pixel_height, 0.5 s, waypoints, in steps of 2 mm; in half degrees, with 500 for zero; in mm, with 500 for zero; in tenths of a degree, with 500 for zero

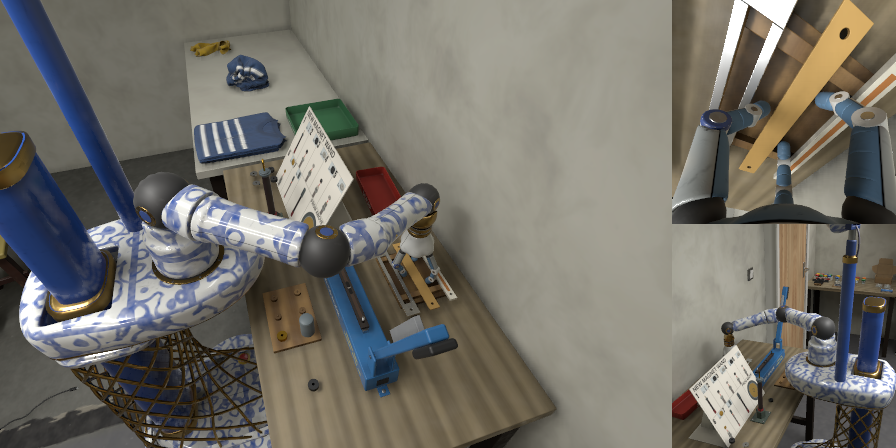R 195 853 703, 1 100 -3, 96 0 29, 66, tips 0 -27 147, 41 24 147, -43 24 147. Base. Camera 1642, -2 69 72, 100 2 0

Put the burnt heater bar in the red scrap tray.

R410264407500500500499t500500500i500500500m500500500 B500500500
